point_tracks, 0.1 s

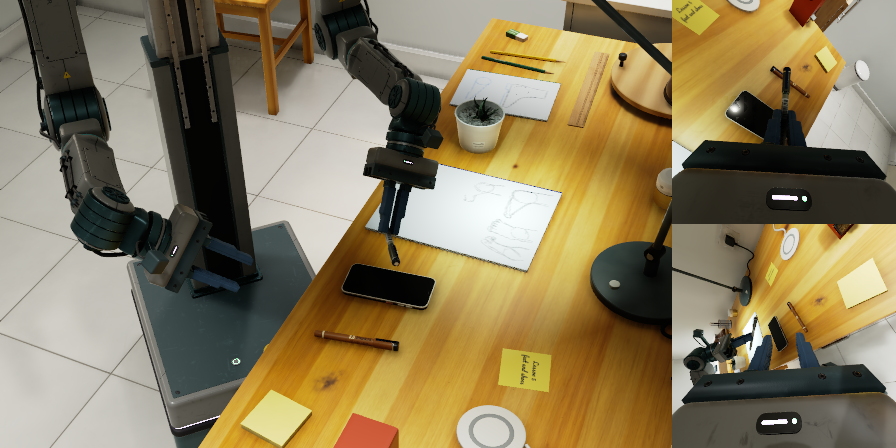R -143 69 1374, 82 36 44, -46 88 14, 34. L 87 4 1552, -20 98 -4, -93 -20 -32, 8. Camera 1889, -4 -76 -65
0: (161.3, 241.0, 1.320)
1: (244.3, 254.3, 1.370)
2: (227.7, 286.5, 1.377)
10: (403.0, 153.7, 1.557)
11: (380.5, 223.6, 1.547)
12: (396.3, 227.1, 1.556)

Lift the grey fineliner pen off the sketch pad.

0: (192.9, 247.3, 1.309)
1: (274.6, 253.3, 1.365)
2: (257.6, 283.1, 1.382)
10: (380.8, 161.4, 1.516)
11: (352.1, 230.7, 1.504)
12: (363.2, 234.6, 1.510)
